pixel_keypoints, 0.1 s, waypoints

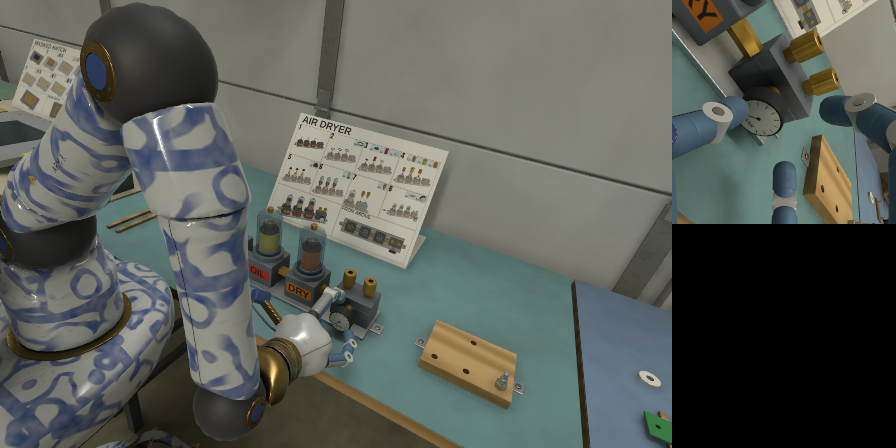R -4 158 620, 43 -12 89, 88 -18 -45, 54, tips 0 -35 146, 30 17 146, -30 18 146. Base. Camera 510, 13 -87 -48

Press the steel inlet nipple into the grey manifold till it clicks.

R459682497477640499518634496t500500500i499501500m500499500 B500500501
